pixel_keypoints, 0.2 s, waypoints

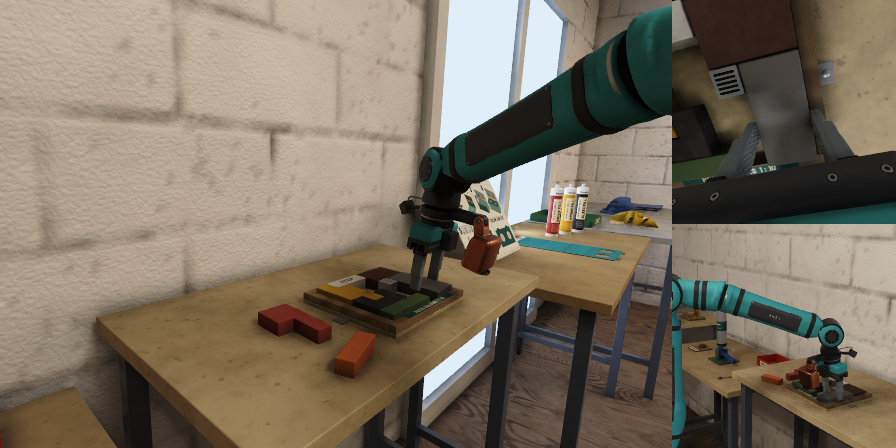R 180 114 784, -13 96 25, 67 -11 73, 59. Camera 1132, 3 -98 -17

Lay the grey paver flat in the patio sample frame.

R598499499576590495597576504
